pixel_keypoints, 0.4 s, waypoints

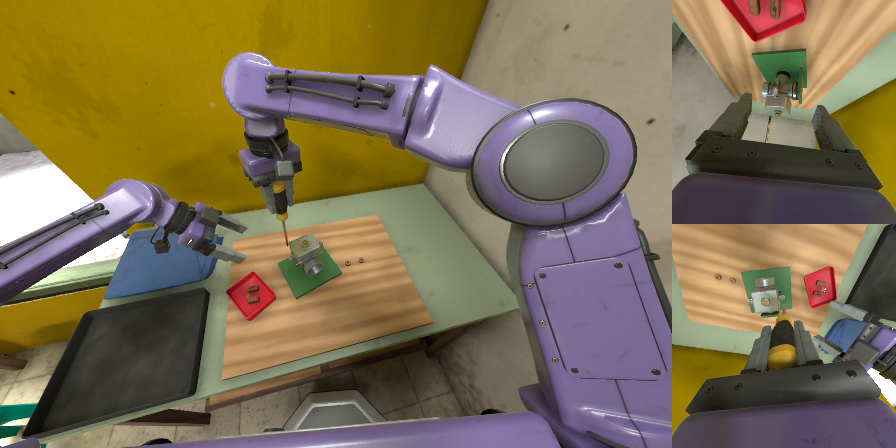R -119 -46 472, -4 68 73, -79 42 -44, 30. L -240 46 559, 63 42 66, -21 -72 66, 85. Base. Camera 642, 0 -67 -74

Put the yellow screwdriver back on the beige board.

R504401519482475473474473497 L381459387434483382432520405
